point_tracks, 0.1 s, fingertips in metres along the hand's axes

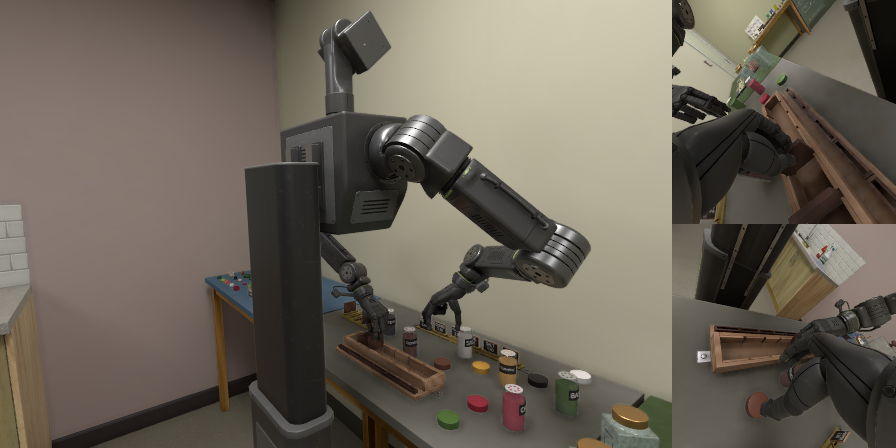R 287 273 981, 4 99 11, -97 1 24, 58, tips 13 4 105, 20 74 106, 5 75 105, -8 34 56, -18 33 50. L 115 331 1080, 11 99 9, -53 -2 85, 0, tips 13 -34 104, 20 -46 105, 5 -46 105, -8 -33 48, -15 -29 51. Base. Camera 1341, -3 -99 -11
0: (442.1, 281.2, 0.967)
1: (457.6, 325.8, 0.971)
2: (427.2, 324.1, 0.990)
3 thumb: (0.013, 0.004, 0.105)
4 index: (0.020, 0.074, 0.106)
5 middle: (0.005, 0.075, 0.105)
6 ring: (-0.008, 0.034, 0.056)
7 little: (-0.018, 0.033, 0.050)
10: (369.7, 295.8, 1.069)
11: (371.9, 334.4, 1.088)
12: (376.1, 336.2, 1.071)
13 thumb: (0.013, -0.034, 0.104)
14 index: (0.020, -0.046, 0.105)
15 middle: (0.005, -0.046, 0.105)
16 ring: (-0.008, -0.033, 0.048)
17 little: (-0.015, -0.029, 0.051)
base: (0.000, 0.000, 0.000)

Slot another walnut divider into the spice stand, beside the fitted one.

0: (442.0, 281.2, 0.967)
1: (457.5, 325.7, 0.971)
2: (427.2, 324.0, 0.990)
4 index: (0.020, 0.074, 0.105)
7 little: (-0.017, 0.033, 0.050)
10: (371.9, 297.7, 1.074)
11: (372.6, 336.5, 1.091)
12: (376.9, 338.4, 1.074)
13 thumb: (0.017, -0.065, 0.086)
14 index: (0.016, -0.030, 0.097)
15 middle: (0.003, -0.029, 0.095)
17 little: (-0.014, -0.029, 0.051)
